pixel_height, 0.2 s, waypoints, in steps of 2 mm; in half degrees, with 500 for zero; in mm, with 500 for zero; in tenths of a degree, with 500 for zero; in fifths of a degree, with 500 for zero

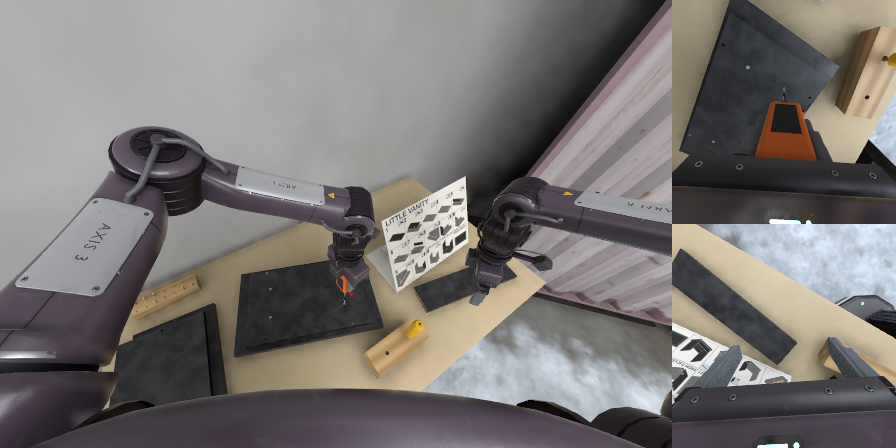R 381 567 269, 16 98 -8, -44 0 -90, 110. L 26 583 282, -2 100 -2, 60 0 -80, 42. Base. Head 0 50. Camera 1571, 0 77 64, 100 0 0

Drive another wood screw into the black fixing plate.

R476281502 L345280491500500500490 B500500500
